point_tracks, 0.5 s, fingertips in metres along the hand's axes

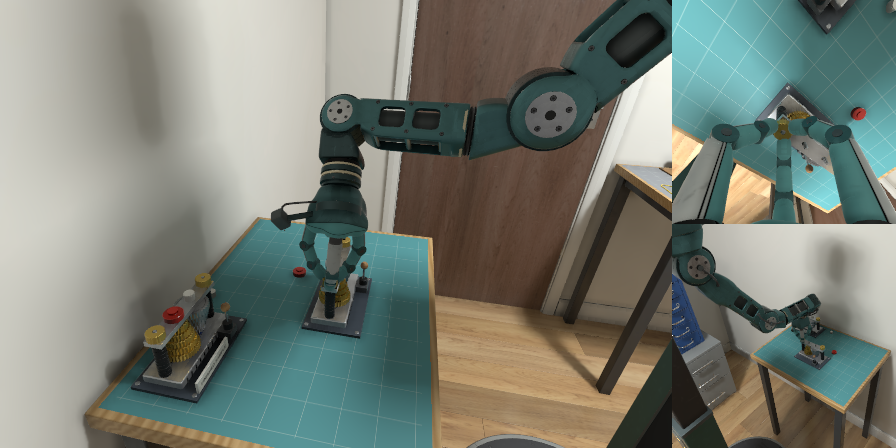R -9 84 607, -10 88 47, 1 -47 88, 16, tips 0 -17 151, 13 8 150, -14 8 151. Base. Camera 461, 3 -88 -47
0: (336.8, 208.7, 0.550)
1: (329.1, 281.4, 0.591)
2: (329.6, 268.3, 0.622)
3 thumb: (0.000, -0.017, 0.151)
4 index: (0.013, 0.008, 0.150)
5 middle: (-0.014, 0.008, 0.151)
base: (0.000, 0.000, 0.000)

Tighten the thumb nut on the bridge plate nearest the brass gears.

0: (338.0, 210.1, 0.549)
1: (323.5, 281.1, 0.592)
2: (335.7, 271.1, 0.620)
3 thumb: (0.000, 0.010, 0.135)
4 index: (-0.016, -0.010, 0.127)
5 middle: (0.016, -0.011, 0.127)
